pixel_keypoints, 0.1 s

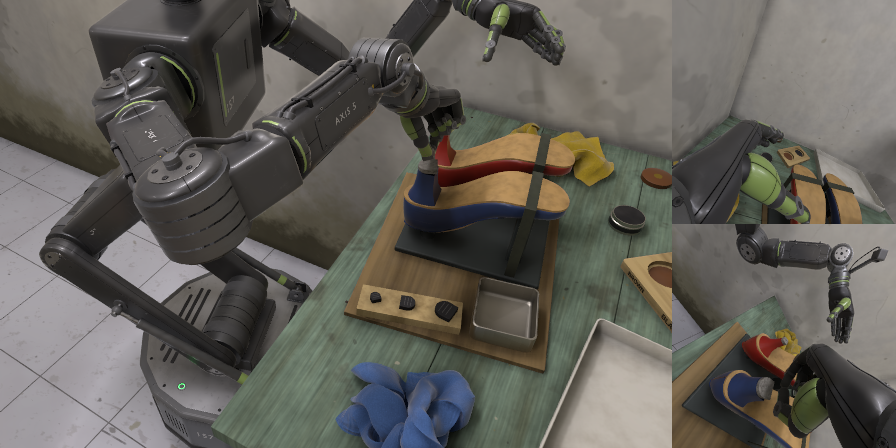R 156 -109 836, 40 76 52, 36 -65 67, 0, tips 18 37 105, 19 52 107, 6 43 72, -10 40 63, -21 39 57. L 320 -294 927, -2 91 -40, -99 4 14, 96, tips 15 12 123, 21 -106 124, 4 -106 125, -13 -107 122, -28 -104 102. Base. Camera 1474, 0 -74 -68

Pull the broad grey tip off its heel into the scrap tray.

R574291501597401499601387502t500494501i499510501m500500502r500500503l500500502 L677165500650248500720239500 B500500500
